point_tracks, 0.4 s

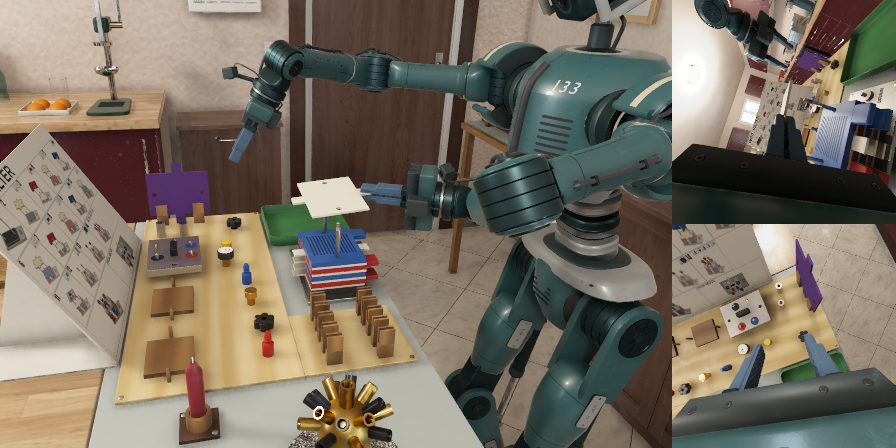R -204 -150 1114, -50 81 32, -8 -41 91, 56. L 58 -58 979, -97 -12 23, 1 87 50, 3. Base. Camera 522, 2 -91 -41
0: (262.8, 99.2, 1.076)
1: (234.6, 155.8, 1.079)
2: (237.9, 145.3, 1.148)
10: (433.4, 198.2, 0.951)
11: (366.6, 196.4, 0.984)
12: (366.9, 185.1, 0.973)
base: (0.000, 0.000, 0.000)

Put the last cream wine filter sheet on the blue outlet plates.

0: (254.5, 97.4, 1.080)
1: (226.7, 153.9, 1.084)
2: (230.8, 143.4, 1.153)
10: (430.8, 219.4, 0.969)
11: (365.3, 211.0, 0.998)
12: (366.8, 201.0, 0.990)
